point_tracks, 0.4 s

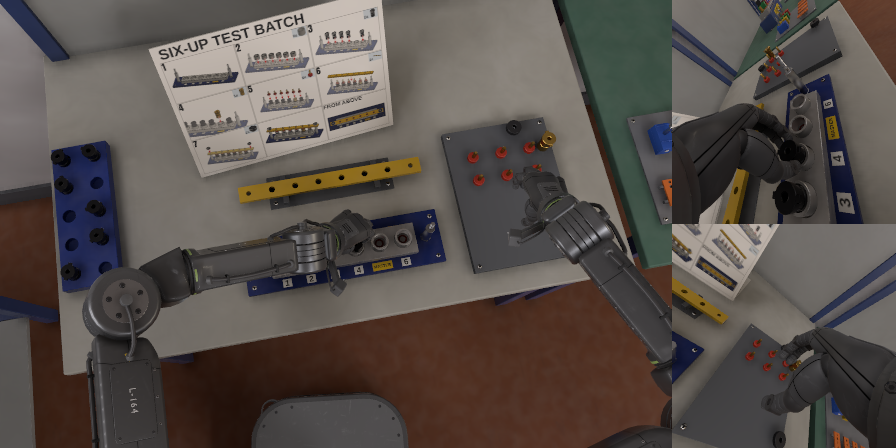R 322 -37 1029, 0 25 97, -6 -97 25, 52, tips 13 7 105, 20 71 105, 6 72 105, -8 33 56, -18 32 50. L 37 36 1143, 2 25 97, -78 61 -14, 23, tips 13 -20 104, 19 -57 105, 5 -55 105, -8 -36 47, -18 -35 42. Base. Camera 1170, 0 -25 -97
0: (545.6, 179.2, 0.913)
1: (524.9, 221.8, 1.020)
2: (519.3, 181.5, 1.038)
3: (0.013, 0.007, 0.105)
4: (0.020, 0.071, 0.105)
5: (0.006, 0.072, 0.105)
6: (-0.008, 0.033, 0.056)
7: (-0.018, 0.032, 0.050)
10: (354.7, 226.4, 1.027)
11: (345.3, 249.0, 1.140)
12: (362.8, 235.0, 1.147)
13: (0.013, -0.020, 0.104)
14: (0.019, -0.057, 0.105)
15: (0.005, -0.055, 0.105)
16: (-0.008, -0.036, 0.047)
17: (-0.018, -0.035, 0.042)
base: (0.000, 0.000, 0.000)

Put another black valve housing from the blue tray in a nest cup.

7: (-0.017, 0.032, 0.050)
10: (340.5, 218.7, 1.002)
11: (327.4, 246.5, 1.113)
12: (355.2, 224.7, 1.123)
13: (0.012, -0.007, 0.104)
14: (0.019, -0.072, 0.105)
15: (0.005, -0.071, 0.105)
16: (-0.008, -0.035, 0.050)
17: (-0.018, -0.034, 0.045)
base: (0.000, 0.000, 0.001)
